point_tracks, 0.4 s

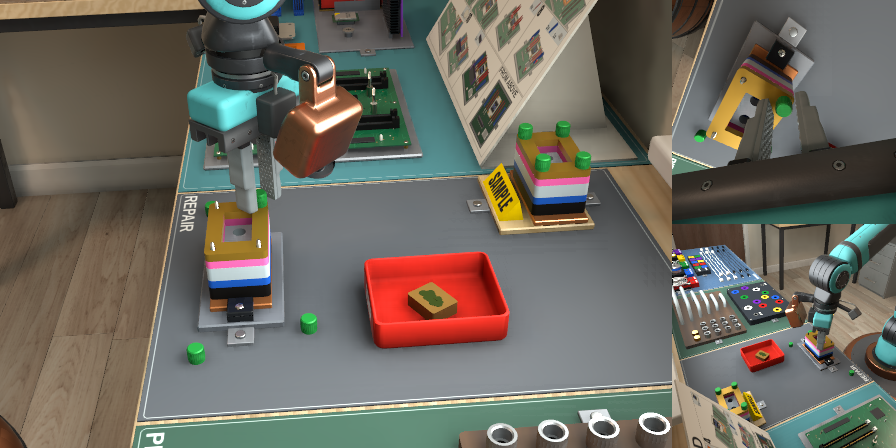R -76 -31 830, 3 84 54, 65 -43 63, 22. Camera 506, -3 -84 -55
0: (246.9, 76.7, 0.765)
1: (242.0, 200.0, 0.817)
2: (272.6, 182.3, 0.843)

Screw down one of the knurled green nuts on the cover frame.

0: (246.8, 76.6, 0.764)
1: (263.1, 201.4, 0.813)
2: (252.1, 180.5, 0.847)
